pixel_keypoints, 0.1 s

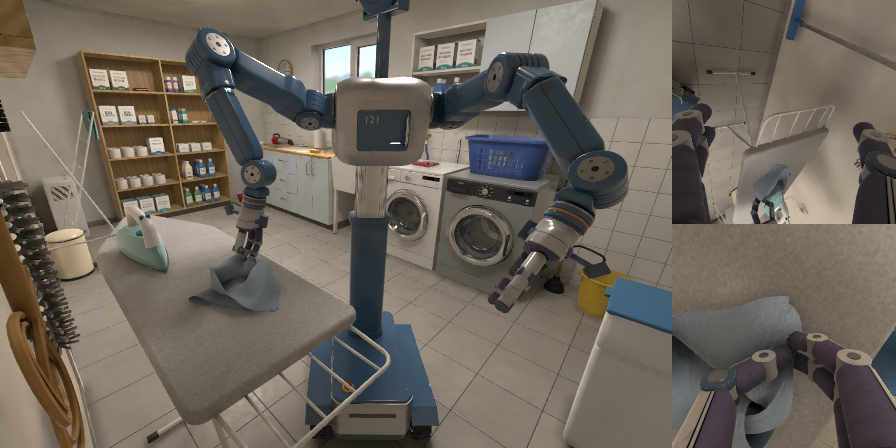R -251 91 844, -24 94 26, 30 -19 94, 0, tips 0 -2 142, 12 10 147, -12 12 147. L 267 124 493, -58 81 8, -43 -22 -87, 126, tips 0 75 145, 12 -74 147, -12 -74 147. Camera 1296, 0 -94 -34

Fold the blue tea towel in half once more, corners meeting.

R415483495406547496410544496t500502499i500500500m500498499 L711523499666613499663613499
